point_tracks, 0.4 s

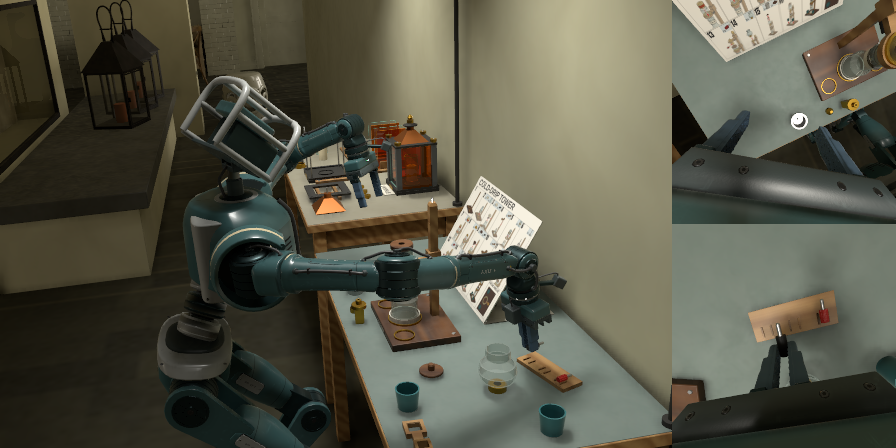R 432 266 1559, 22 89 40, 43 28 -86, 12. L 98 -75 1983, 28 93 22, -48 34 -81, 92. Base. Camera 897, -7 -93 -35
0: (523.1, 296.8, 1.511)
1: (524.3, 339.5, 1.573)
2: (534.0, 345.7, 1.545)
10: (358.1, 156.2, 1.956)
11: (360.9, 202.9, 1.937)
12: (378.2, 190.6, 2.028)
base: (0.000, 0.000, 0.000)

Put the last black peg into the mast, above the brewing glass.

0: (484.6, 266.9, 1.536)
1: (488.9, 311.2, 1.592)
2: (493.9, 314.9, 1.574)
10: (358.1, 156.3, 1.956)
11: (360.9, 203.0, 1.937)
12: (378.2, 190.8, 2.028)
